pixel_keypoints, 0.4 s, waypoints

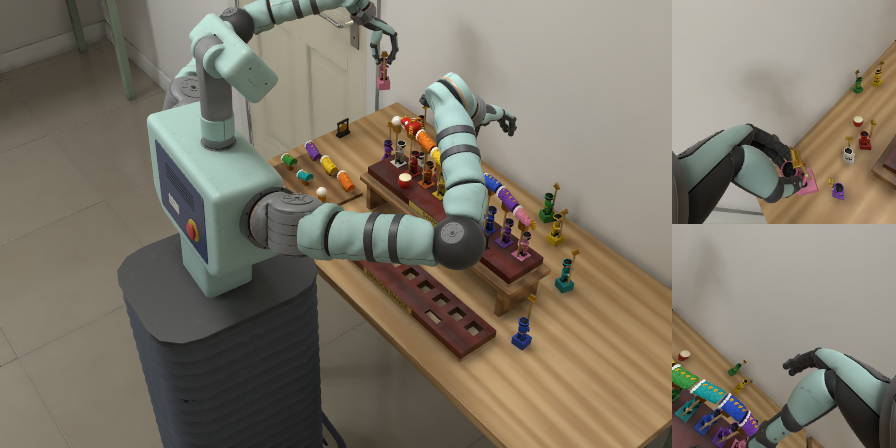R 309 -167 1656, 17 67 72, 83 -49 26, 81, tips 13 -10 103, 20 89 104, 5 90 105. L 121 -416 2080, -1 92 40, -90 16 -40, 15, tips 13 -25 104, 20 -53 105, 6 -52 105. Base. Camera 1381, -2 -74 -67

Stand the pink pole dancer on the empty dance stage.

R649306500632393500670358500t500500500i500500500 L554158439545233442553233439t501491498i499504499m500505498
